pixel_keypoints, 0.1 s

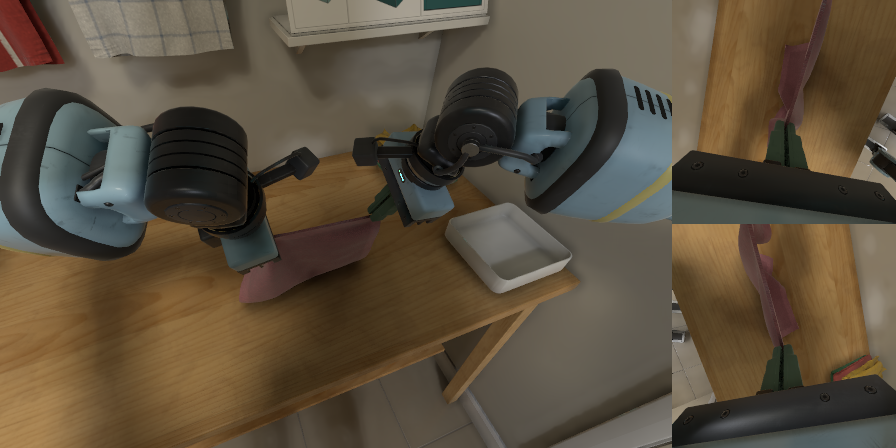R 64 -20 484, -35 40 85, -29 -91 31, 2. L -102 22 440, 1 30 95, 37 89 -28, 2. Base. Head 0 45. Camera 520, 0 -71 -71

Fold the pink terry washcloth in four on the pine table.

R592441491548508494544493491 L405508491433555493429537491 B500500500
